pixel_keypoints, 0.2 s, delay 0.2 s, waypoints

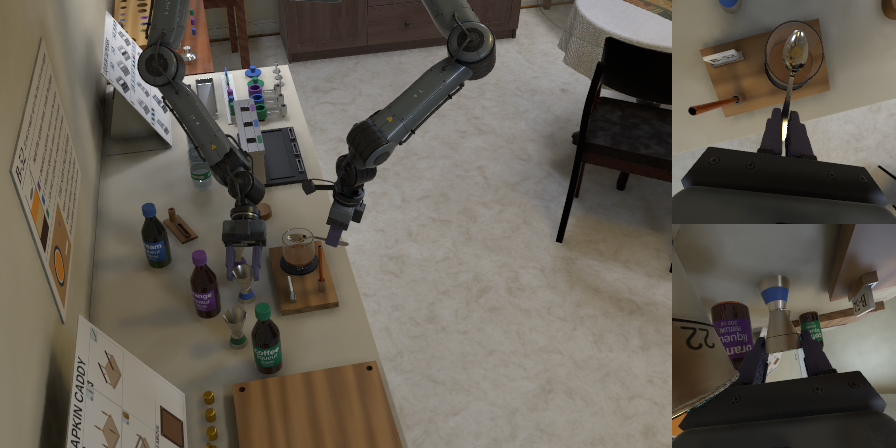R -207 112 1744, 0 93 -36, 100 -2 -3, 47. L -6 32 1792, -23 72 65, 23 -61 76, 11. Base. Camera 1251, -3 -78 -62

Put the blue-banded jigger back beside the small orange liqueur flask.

R409499500386574500428573500 L509462500497515498495524502 B500500500
